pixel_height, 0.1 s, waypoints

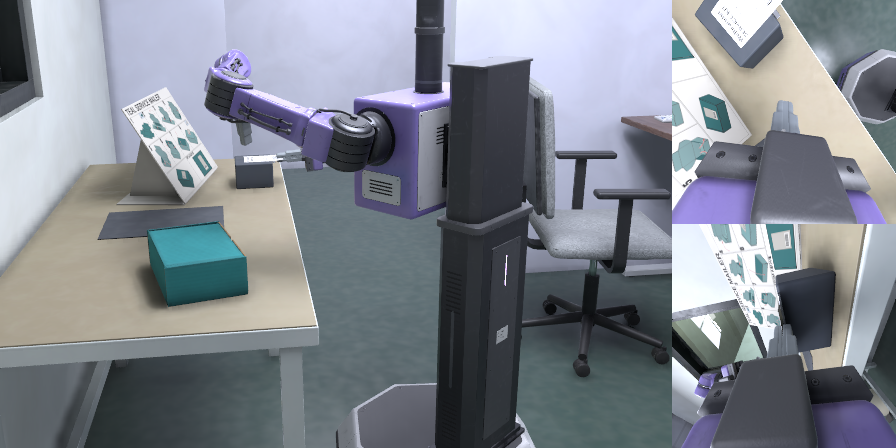R -174 508 2220, -99 7 -13, 6 100 1, 0. L -252 415 2038, 8 96 28, 73 13 -67, 0. Base. Camera 585, 0 31 95, 100 2 0

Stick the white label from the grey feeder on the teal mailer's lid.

R280155080500500499499 L245139170500500501500 B500500500
